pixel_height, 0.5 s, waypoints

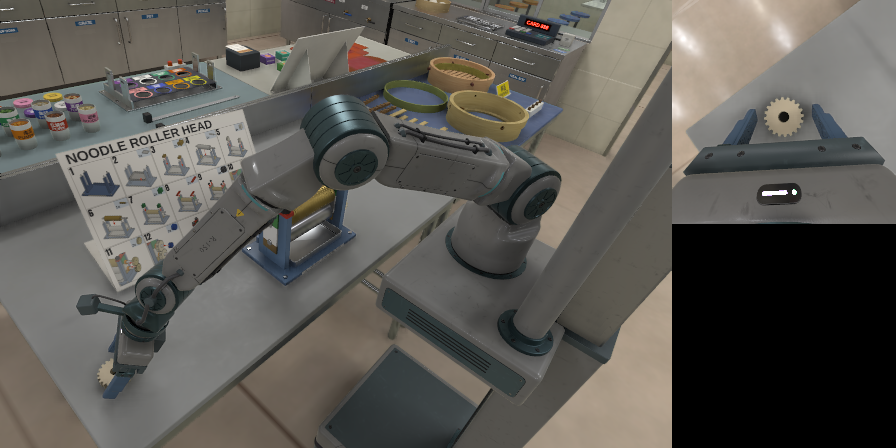R -309 695 396, -48 87 -15, -30 0 96, 79. Base. Camera 717, 8 63 77, 99 -12 0

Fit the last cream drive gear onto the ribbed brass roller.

R113369018500500501460 B500500500
